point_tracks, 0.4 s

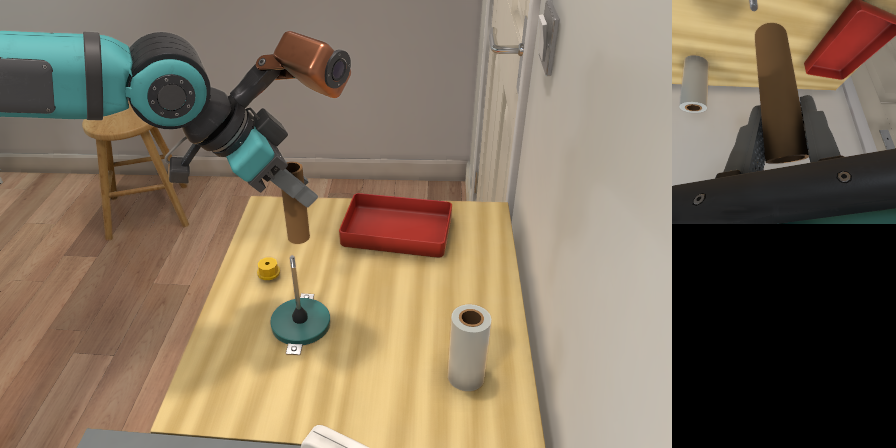R -45 -46 811, 62 49 62, -34 -54 77, 29. Camera 669, -6 -80 -59
0: (234.2, 134.5, 0.736)
1: (306.3, 197.4, 0.792)
2: (294.9, 178.3, 0.830)

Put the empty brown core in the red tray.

0: (291.1, 119.1, 0.809)
1: (353.1, 175.5, 0.869)
2: (339.9, 160.4, 0.904)
